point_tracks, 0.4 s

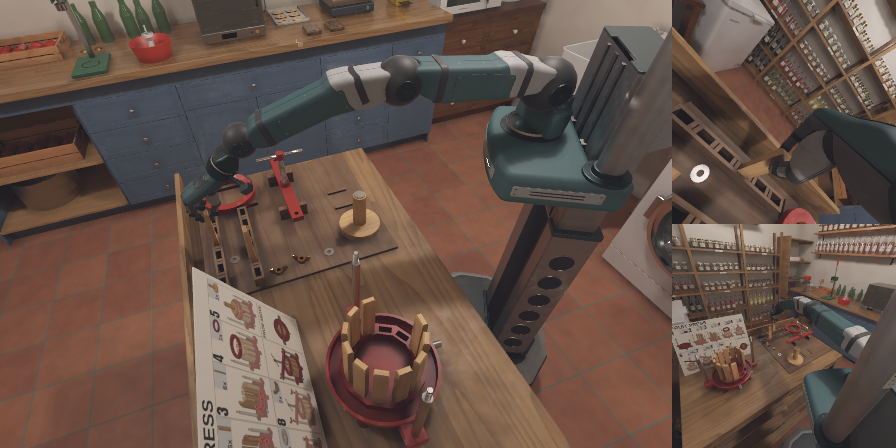R -323 -17 931, -7 61 79, -94 22 -25, 2, tips 15 34 124, 16 57 125, 6 44 73. Base. Camera 774, -5 -70 -71
0: (194.1, 182.6, 0.837)
1: (209.6, 215.3, 0.934)
2: (200.7, 217.2, 0.929)
3: (0.015, 0.034, 0.124)
4: (0.016, 0.057, 0.125)
5: (0.006, 0.044, 0.073)
base: (0.000, 0.000, 0.000)

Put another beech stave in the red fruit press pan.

0: (193.8, 182.0, 0.835)
1: (209.0, 214.9, 0.932)
2: (200.7, 216.6, 0.927)
3: (0.016, 0.042, 0.122)
4: (0.017, 0.050, 0.123)
5: (0.007, 0.044, 0.067)
